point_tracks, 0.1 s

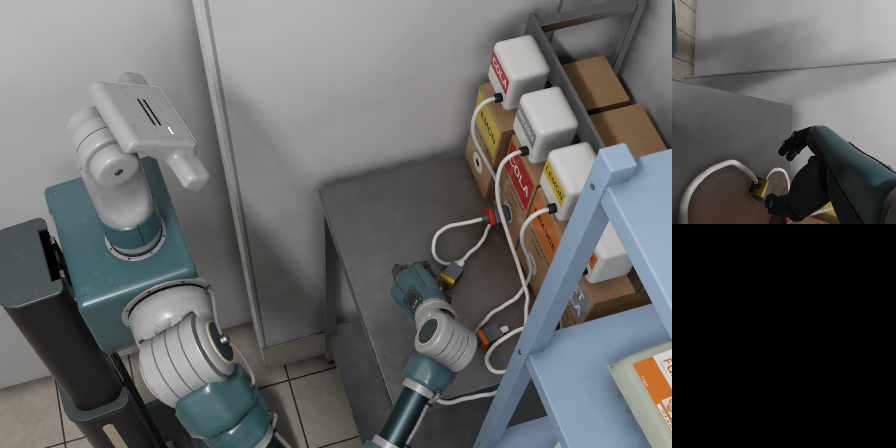R 159 111 1591, 43 -12 89, -79 -53 31, 54, tips 15 12 125, 23 81 126, 6 82 125, -10 40 66, -21 38 59. Base. Camera 1498, 0 -51 -86
0: (401.7, 301.1, 1.484)
1: (445.1, 299.5, 1.580)
2: (409.6, 275.8, 1.603)
3: (0.015, 0.012, 0.125)
4: (0.023, 0.081, 0.126)
5: (0.006, 0.082, 0.125)
6: (-0.010, 0.040, 0.066)
7: (-0.021, 0.038, 0.059)
base: (0.000, 0.000, 0.000)

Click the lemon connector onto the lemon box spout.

0: (402.3, 302.7, 1.487)
1: (445.3, 300.8, 1.583)
2: (410.4, 277.5, 1.606)
3: (0.015, 0.013, 0.125)
4: (0.023, 0.080, 0.126)
5: (0.006, 0.081, 0.125)
7: (-0.021, 0.039, 0.059)
